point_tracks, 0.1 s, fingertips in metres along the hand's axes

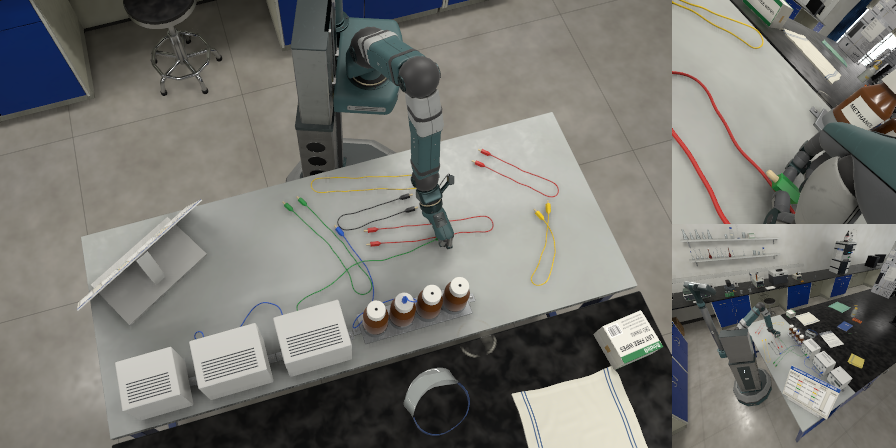R 313 45 2101, 3 41 91, 39 83 -39, 1, tips 17 35 105, 19 58 107, 6 44 65. Base. Camera 1943, -3 -41 -91
0: (444.0, 221.4, 1.992)
1: (438.0, 235.1, 2.105)
2: (441.1, 240.9, 2.097)
3 thumb: (0.017, 0.035, 0.105)
4 index: (0.019, 0.058, 0.107)
5 middle: (0.006, 0.044, 0.065)
base: (0.000, 0.000, 0.000)

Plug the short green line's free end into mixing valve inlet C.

0: (444.2, 219.6, 1.981)
1: (438.2, 233.4, 2.095)
2: (441.2, 239.2, 2.087)
3 thumb: (0.021, 0.054, 0.094)
4 index: (0.023, 0.040, 0.095)
5 middle: (0.006, 0.045, 0.064)
